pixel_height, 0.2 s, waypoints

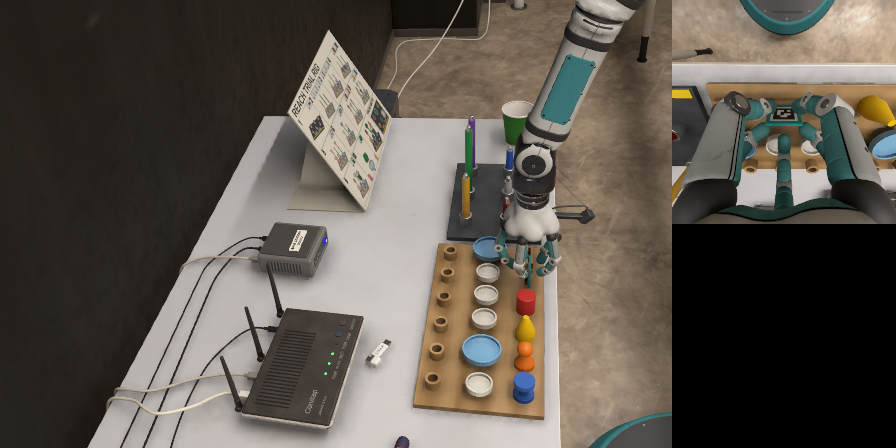R 270 1015 1154, 0 100 0, -91 0 -41, 40, tips 0 -28 147, 27 -9 147, 16 23 146, -16 23 146, -26 -8 146. Base. Camera 1087, -6 61 79, 99 10 0

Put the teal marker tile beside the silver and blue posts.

R527264065500500500489t500507500i493502500m496494500r504494500l506501500 B500500500
